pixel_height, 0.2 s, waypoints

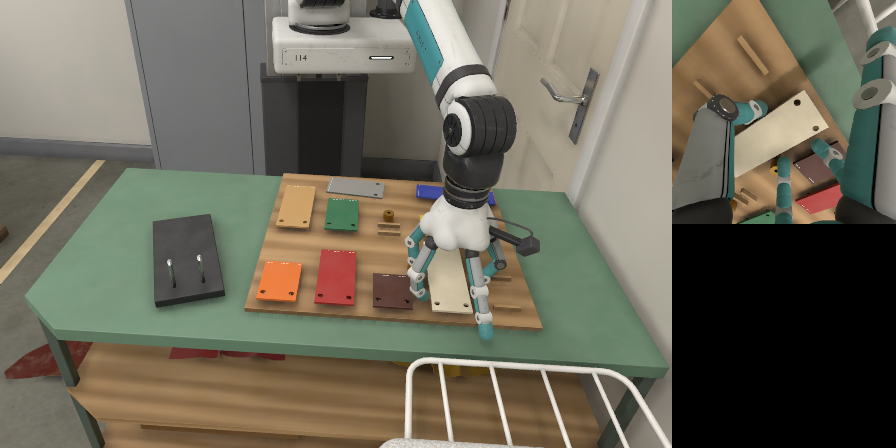R 184 509 584, 0 100 0, -100 0 6, 73, tips 0 -45 147, 113 -37 129, 26 36 147, -26 36 147, -111 -36 131. Base. Camera 540, 2 57 82, 100 -3 0

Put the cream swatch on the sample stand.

R446281031500500500491t500506500i500501499m496495500r503496500l498499497
